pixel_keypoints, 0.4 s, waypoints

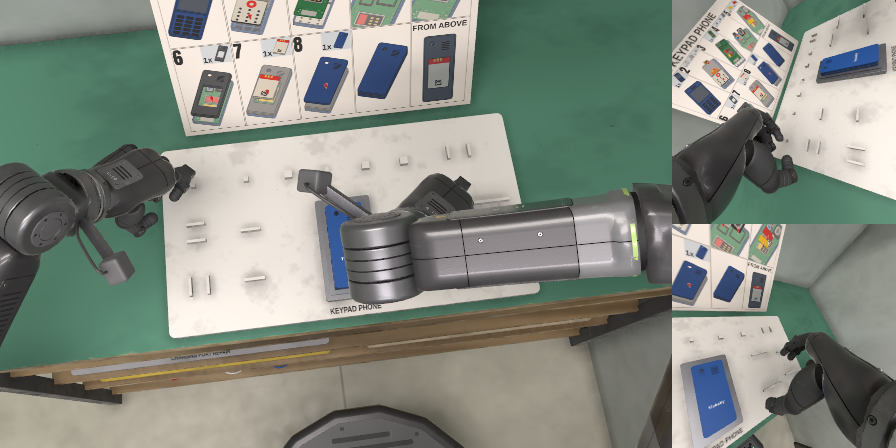R 101 3 796, 1 30 95, 66 -72 22, 71, tips 15 4 124, 24 89 125, 7 90 125, -10 40 66, -21 39 60. L -220 -19 853, 0 31 95, -67 70 -22, 13, tips 18 -27 107, 17 -67 108, 7 -43 74, -10 -40 66, -21 -39 59. Base. Camera 892, -1 -30 -95

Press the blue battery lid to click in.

R604447489566546489612455492t500500500i500500500m500500500r499500500l500500500 L302423501318492500339462501t500500500i500500500m500500500r500500500l500499500 B500500500
